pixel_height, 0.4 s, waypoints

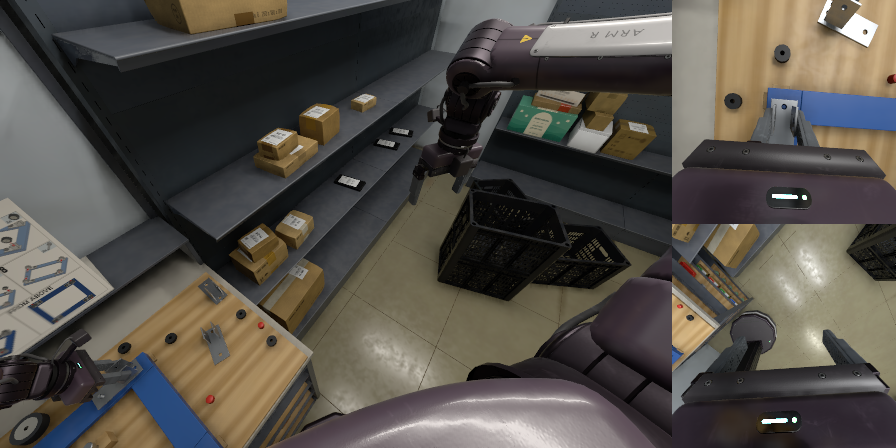R 232 376 443, 0 100 0, 94 0 34, 110. L -542 711 152, 22 93 31, 81 0 -58, 31. Base. Camera 792, 0 74 68, 100 0 0

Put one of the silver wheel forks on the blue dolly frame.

R435192416500500500500 L120370076500500500469 B500500500
